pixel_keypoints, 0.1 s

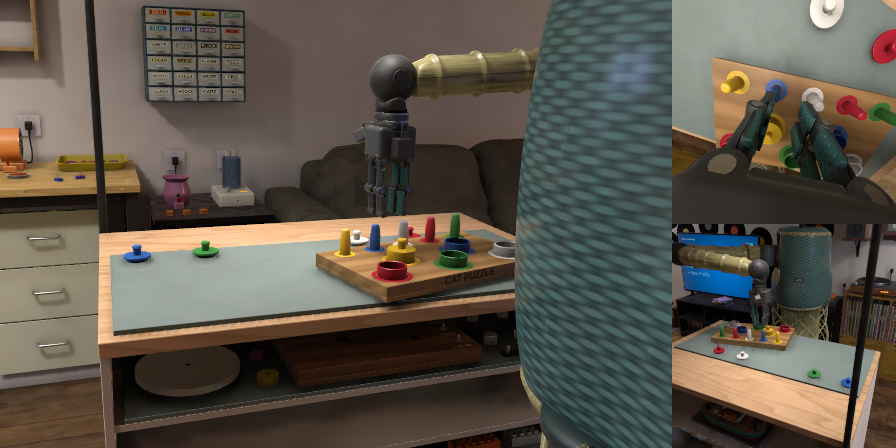R 97 -36 1220, -3 97 23, 88 -9 46, 32. Camera 380, 2 -97 -24

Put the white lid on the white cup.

R542370540527463540550460539
